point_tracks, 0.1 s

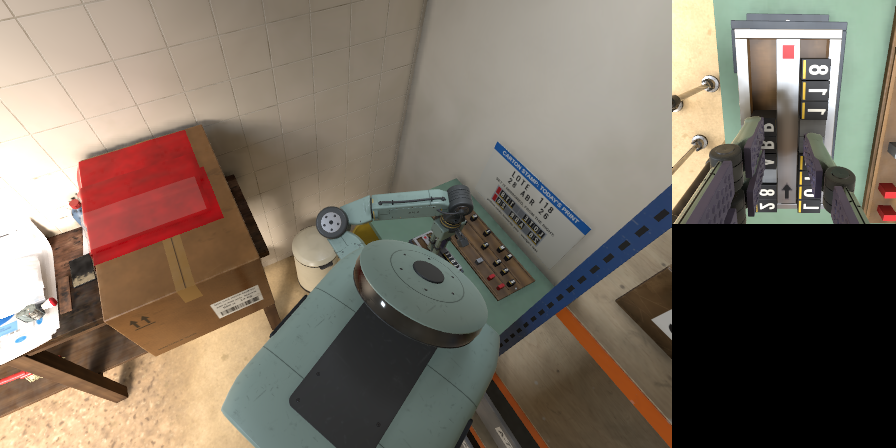R 344 74 1242, 0 56 83, 89 -37 26, 30. Base. Camera 1209, 0 -57 -82
0: (446.9, 225.0, 1.143)
1: (431.7, 248.0, 1.235)
2: (443.9, 242.2, 1.248)
base: (0.000, 0.000, 0.000)

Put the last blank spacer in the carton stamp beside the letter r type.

0: (464.1, 223.3, 1.144)
1: (447.7, 246.4, 1.236)
2: (459.7, 240.7, 1.249)
